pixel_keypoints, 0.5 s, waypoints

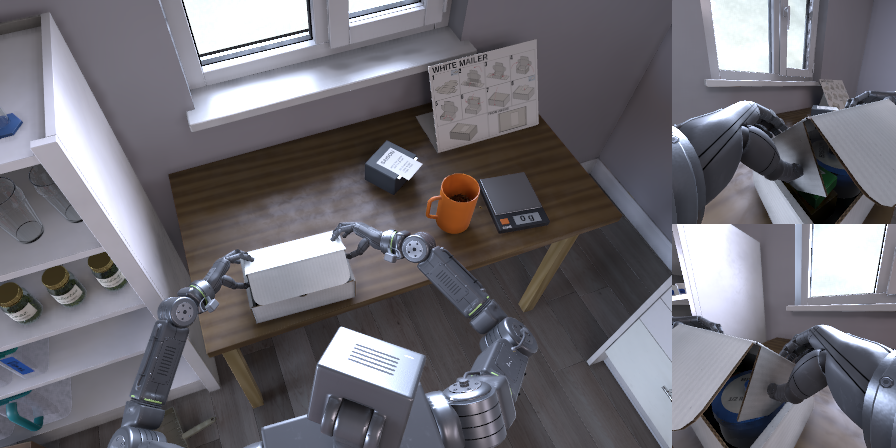R 11 59 1329, -76 49 42, -48 -87 15, 40, tips 11 15 104, 18 66 105, 3 70 105, -10 74 102, -23 63 92. L -214 117 1298, 77 11 63, 5 97 -22, 49, tips 11 -10 105, 18 -69 106, 3 -73 105, -10 -77 102, -23 -68 91. Base. Camera 1261, -3 -57 -82

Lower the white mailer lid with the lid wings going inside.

R541498500510551499497516500t501497501i500500501m500497499r500500500l500501501 L368566500413592499413547501t501502500i500499500m500501500r500500500l500500500 B500500500
